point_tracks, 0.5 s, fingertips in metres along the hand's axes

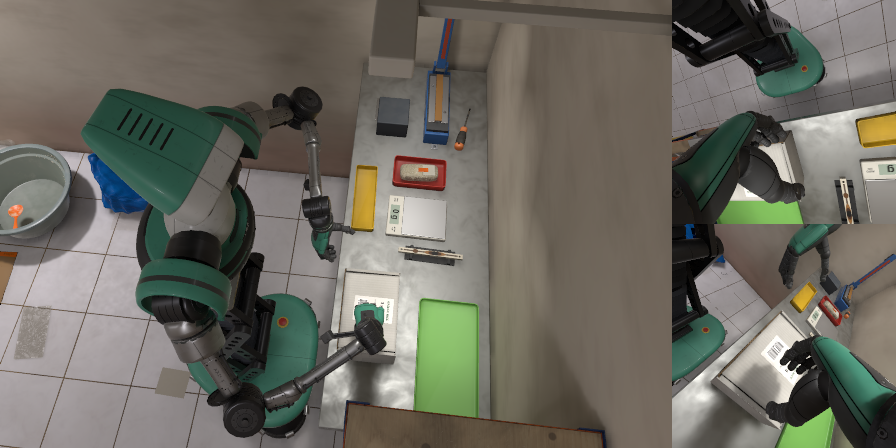R 74 284 1557, 7 56 83, -4 -83 56, 56, tips 15 12 124, 21 82 125, 4 82 125, -12 83 122, -27 85 109. L 13 47 1679, 70 22 69, 66 -58 -48, 70, tips 15 -4 125, 21 -89 125, 4 -89 125, -12 -90 122, -27 -92 108. Base. Camera 1687, 0 -49 -87
0: (361.0, 309.5, 1.458)
1: (363.4, 342.3, 1.536)
2: (361.6, 316.0, 1.579)
3 thumb: (0.015, 0.012, 0.124)
4 index: (0.021, 0.082, 0.125)
5 middle: (0.004, 0.082, 0.125)
6 ring: (-0.012, 0.083, 0.122)
7 little: (-0.027, 0.085, 0.109)
10: (309.5, 230.7, 1.597)
11: (350.1, 230.4, 1.658)
12: (329.5, 248.0, 1.701)
13 thumb: (0.015, -0.004, 0.125)
14 index: (0.021, -0.089, 0.125)
15 middle: (0.004, -0.089, 0.125)
16 ring: (-0.012, -0.090, 0.122)
17 little: (-0.027, -0.092, 0.108)
base: (0.000, 0.000, 0.000)

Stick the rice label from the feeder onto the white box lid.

done
